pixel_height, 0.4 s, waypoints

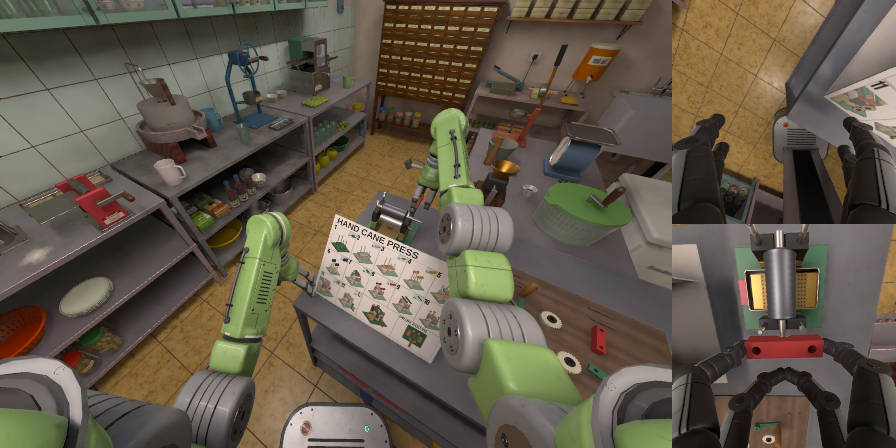R 287 494 568, 0 100 0, 54 0 84, 74, tips 18 -44 146, 18 46 147, -18 5 146, -18 -4 146. L -146 609 322, 0 100 0, 100 0 -1, 126, tips 18 74 147, 18 -74 147, -18 -74 147, -18 74 147. Base. Camera 699, 0 72 69, 100 0 0

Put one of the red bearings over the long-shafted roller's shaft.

R420202205500500500485t500538490i500446481m500457464r500543464 L285287088500500500500 B500501500
